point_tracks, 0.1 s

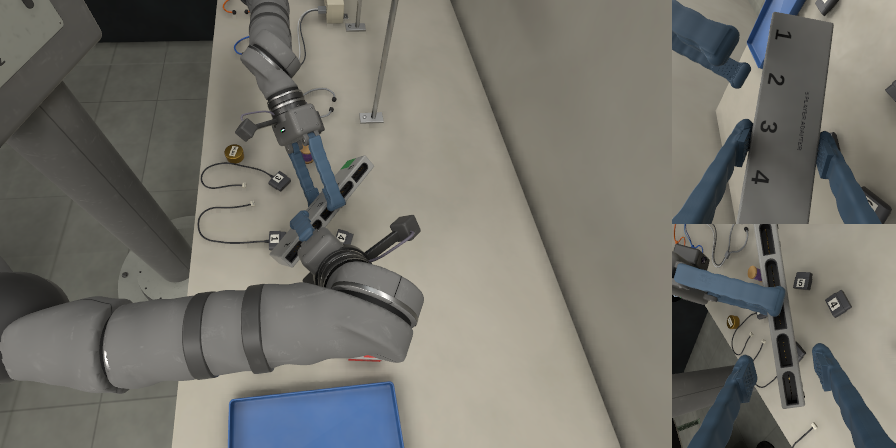R -29 21 566, -25 -24 94, 66 67 34, 60. L -21 -41 651, 35 92 18, -46 0 89, 64. Camera 1499, 4 -46 -89
0: (335.0, 262.8, 0.453)
1: (298.2, 219.2, 0.552)
2: (333.1, 252.7, 0.580)
10: (298.6, 135.9, 0.629)
11: (313.7, 201.4, 0.688)
12: (334.2, 198.8, 0.614)

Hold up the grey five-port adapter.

0: (333.4, 260.4, 0.463)
1: (297.7, 218.0, 0.562)
2: (332.0, 251.0, 0.589)
10: (298.5, 135.6, 0.629)
11: (314.7, 201.1, 0.683)
12: (332.8, 198.7, 0.618)
